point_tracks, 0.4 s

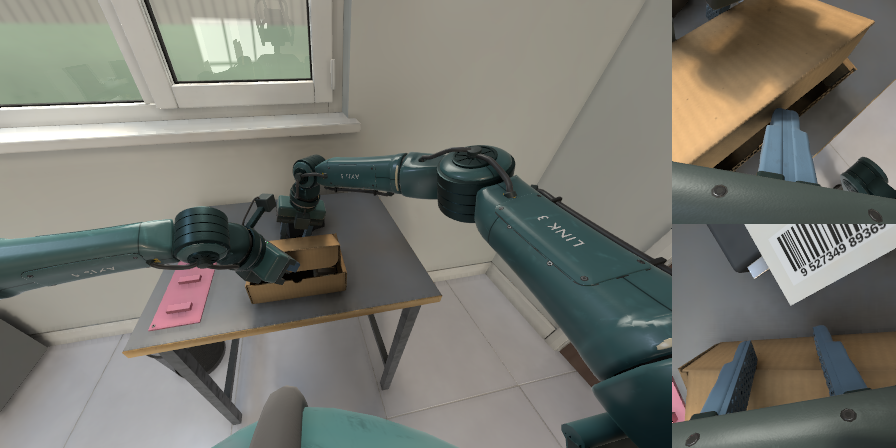R -113 36 630, -29 70 65, 94 8 33, 49. L -90 85 482, 40 34 85, 76 40 -51, 0. Base. Camera 1184, 0 -79 -62
0: (301.9, 202.4, 0.552)
1: (279.9, 235.4, 0.618)
2: (305.6, 237.0, 0.642)
10: (250.1, 250.6, 0.380)
11: (294.6, 266.7, 0.477)
12: (288.1, 261.9, 0.487)
base: (0.000, 0.000, 0.000)

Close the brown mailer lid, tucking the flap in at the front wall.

0: (301.9, 202.5, 0.552)
1: (279.9, 235.6, 0.619)
2: (305.5, 237.2, 0.642)
10: (253.4, 263.3, 0.392)
11: (295.9, 276.4, 0.490)
12: (289.5, 271.6, 0.500)
base: (0.000, 0.000, -0.001)
